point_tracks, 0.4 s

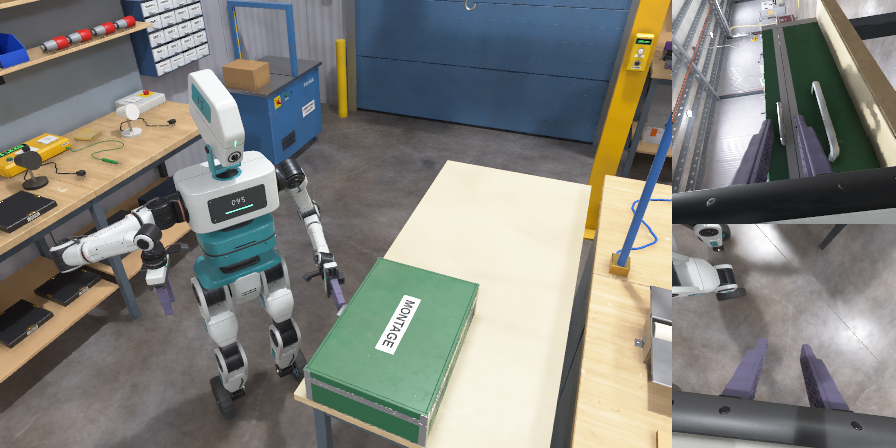R -511 249 1529, 4 82 57, 17 55 -81, 45. L 19 283 1715, 24 55 -80, 4 82 58, 30. Base. Camera 1319, -4 -82 -57
0: (159.2, 274.1, 1.460)
1: (169.8, 296.8, 1.555)
2: (167.7, 311.3, 1.502)
10: (332.1, 282.6, 1.810)
11: (340.7, 310.4, 1.729)
12: (340.3, 299.9, 1.700)
base: (0.000, 0.000, 0.000)

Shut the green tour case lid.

0: (159.3, 274.0, 1.460)
1: (169.8, 296.7, 1.555)
2: (167.8, 311.3, 1.502)
10: (329.9, 277.8, 1.831)
11: (338.3, 307.0, 1.756)
12: (337.7, 292.3, 1.715)
